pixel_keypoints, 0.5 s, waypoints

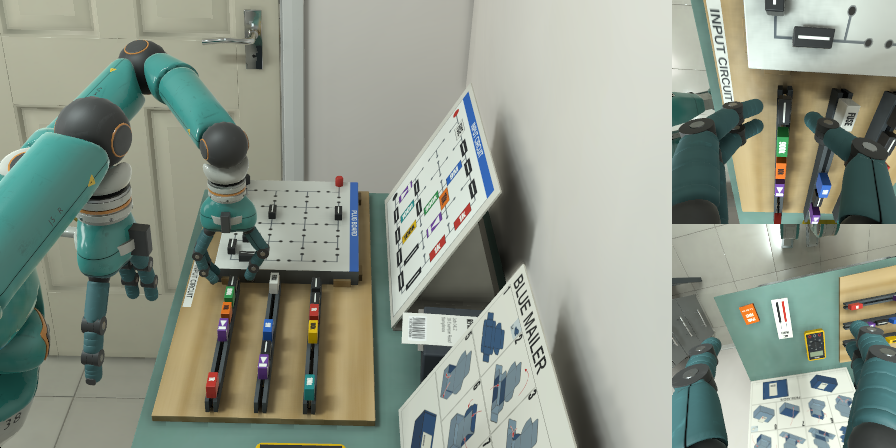R -239 113 1014, -2 85 52, 16 -51 84, 126, tips 0 -75 146, 12 74 147, -12 74 147. L -173 80 1532, -1 86 52, 100 2 -1, 42, tips 0 30 145, 12 -29 146, -12 -29 146. Base. Camera 931, 2 -85 -52

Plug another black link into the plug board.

R271513500 L393488504405580504388579504t500479497i500518498m500518498 B500500500
